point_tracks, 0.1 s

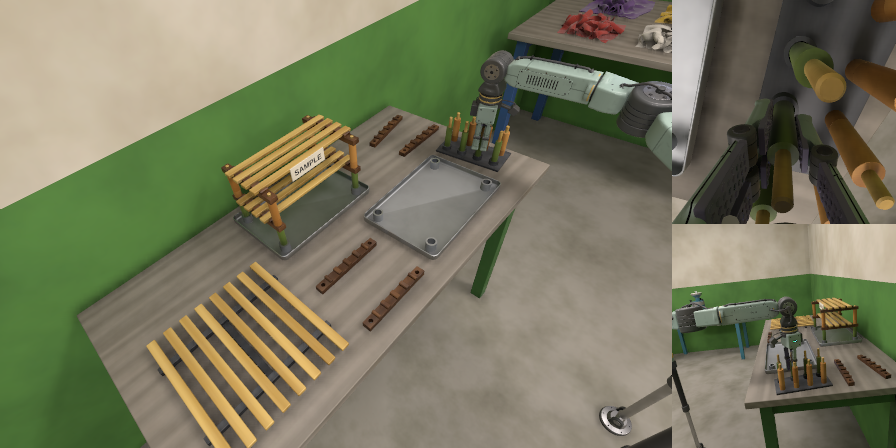R 466 -263 1179, 10 68 73, 39 -70 60, 18. Base. Camera 1552, -10 -68 -73
0: (486.8, 107.9, 1.092)
1: (478.5, 145.0, 1.167)
2: (480.2, 138.4, 1.190)
base: (0.000, 0.000, 0.000)

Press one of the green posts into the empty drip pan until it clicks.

0: (486.9, 107.8, 1.091)
1: (478.9, 143.4, 1.173)
2: (479.8, 139.9, 1.185)
